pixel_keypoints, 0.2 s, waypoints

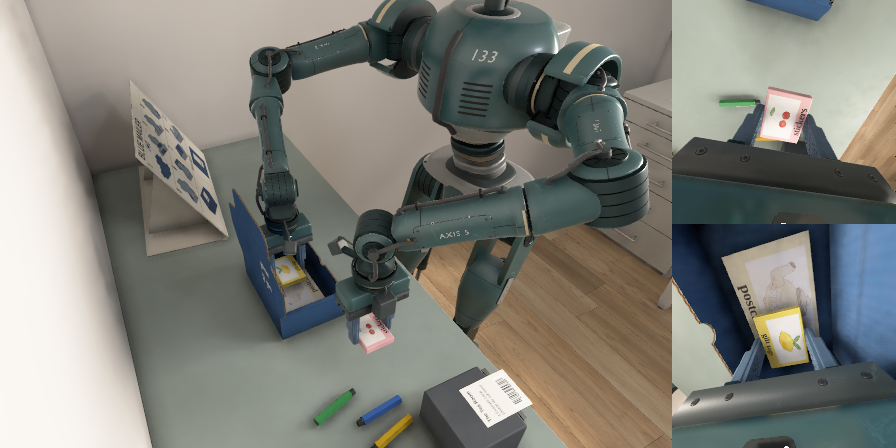R -107 95 1048, 0 77 64, -88 30 -36, 55. L 58 179 820, 0 77 63, 89 -29 36, 53. Base. Camera 770, 0 -78 -63

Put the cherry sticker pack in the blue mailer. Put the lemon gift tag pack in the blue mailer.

R446506505468558507432577503 L536581499550644498515665500 B500500500
